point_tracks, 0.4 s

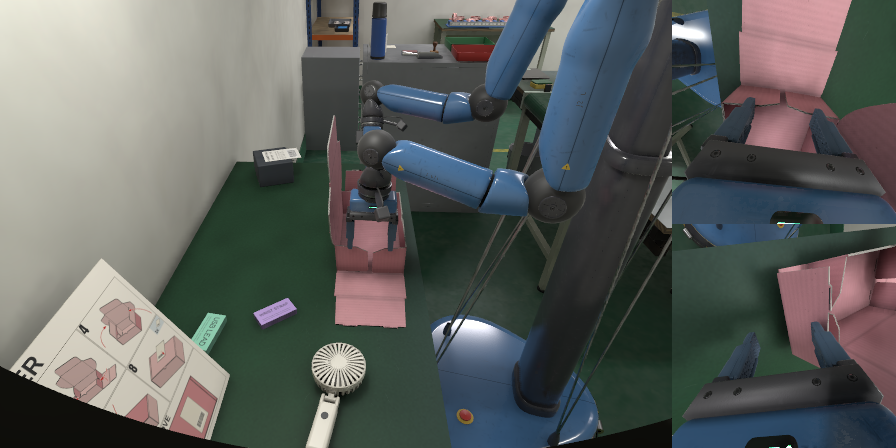R 101 -155 1238, -3 100 6, -6 6 -100, 73. L 76 41 937, -1 82 57, -100 -5 6, 78. Base. Camera 648, -1 -83 -56
0: (370.9, 128.9, 1.230)
1: (369.0, 171.2, 1.284)
2: (369.8, 169.2, 1.192)
10: (372.6, 194.8, 0.869)
11: (347.4, 240.2, 0.939)
12: (391.4, 242.6, 0.934)
base: (0.000, 0.000, 0.000)

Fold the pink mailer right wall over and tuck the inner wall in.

0: (369.9, 143.1, 1.227)
1: (368.4, 188.0, 1.246)
2: (369.5, 175.0, 1.146)
10: (371.1, 198.0, 0.872)
11: (346.8, 243.2, 0.943)
12: (390.9, 245.1, 0.937)
